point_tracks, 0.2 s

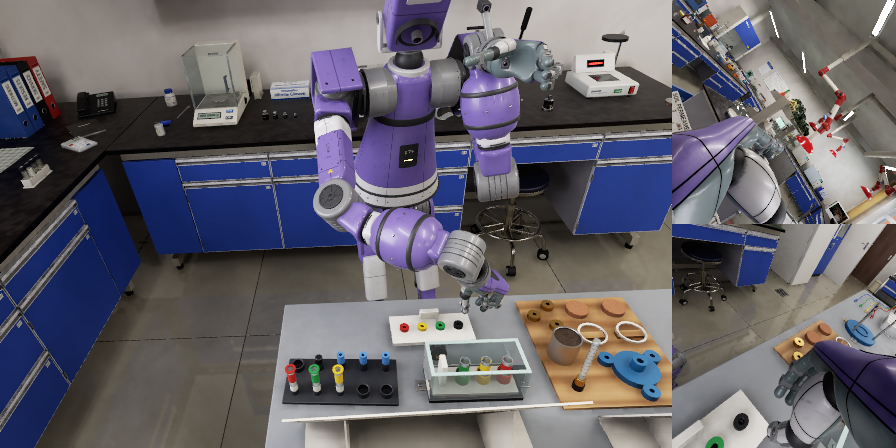R 300 178 946, -8 77 63, 93 -17 33, 26, tips 15 26 124, 24 67 125, 6 67 125, -10 40 67. L 263 -246 668, -59 44 -68, -81 -26 53, 96, tips 15 12 123, 21 -106 124, 4 -106 125, -13 -107 122. Base. Camera 1670, -7 -81 -58
0: (490.1, 265.8, 0.871)
1: (464.1, 307.4, 0.939)
2: (481.7, 302.5, 0.954)
3: (0.015, 0.026, 0.124)
4: (0.024, 0.067, 0.125)
5: (0.006, 0.067, 0.125)
6: (-0.010, 0.040, 0.067)
10: (529.0, 49.3, 0.750)
11: (470.1, 60.0, 0.699)
12: (547.1, 65.2, 0.637)
13: (0.015, 0.012, 0.123)
14: (0.021, -0.106, 0.124)
15: (0.004, -0.106, 0.125)
16: (-0.013, -0.107, 0.122)
base: (0.000, 0.000, 0.000)

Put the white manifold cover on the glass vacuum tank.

0: (483.8, 260.1, 0.913)
1: (461.2, 305.1, 0.968)
2: (472.0, 296.0, 0.997)
3: (0.015, 0.025, 0.124)
4: (0.024, 0.068, 0.125)
6: (-0.010, 0.040, 0.066)
10: (529.1, 49.0, 0.750)
11: (470.1, 59.7, 0.699)
12: (547.1, 64.8, 0.637)
